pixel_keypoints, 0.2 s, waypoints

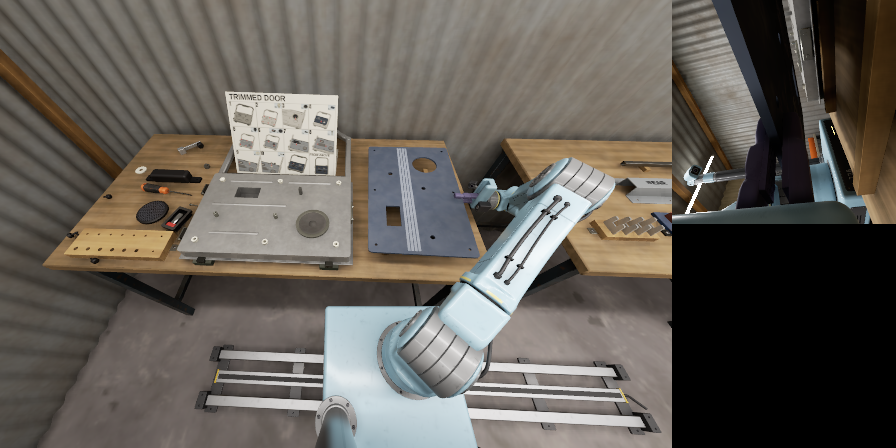R 407 -87 755, -100 -6 6, 1 57 82, 6. Base. Head 0 55. Camera 664, 0 -57 -82

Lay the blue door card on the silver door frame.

R663473465626460477624465467 B500500500
